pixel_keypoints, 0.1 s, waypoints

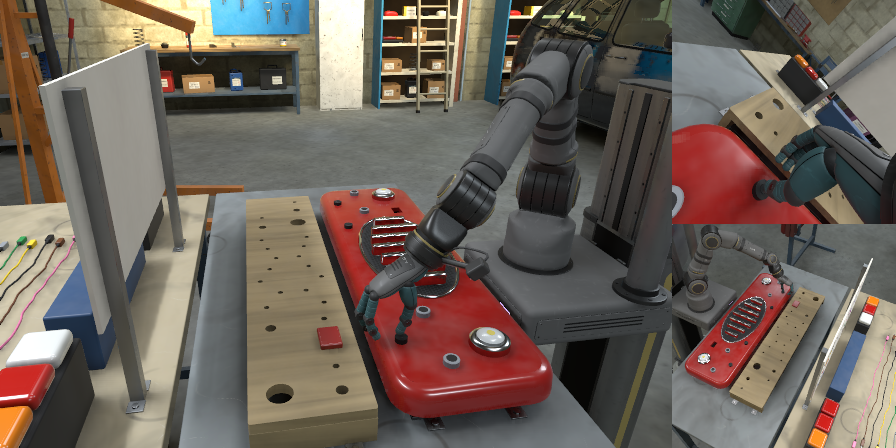R 76 153 719, 1 91 40, -99 8 -15, 24, tips 13 22 104, 18 58 105, 3 58 105. Base. Camera 1374, 0 -91 -41

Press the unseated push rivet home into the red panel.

R511532507532638510487645505t500487500i500510500m500509500 B501500500
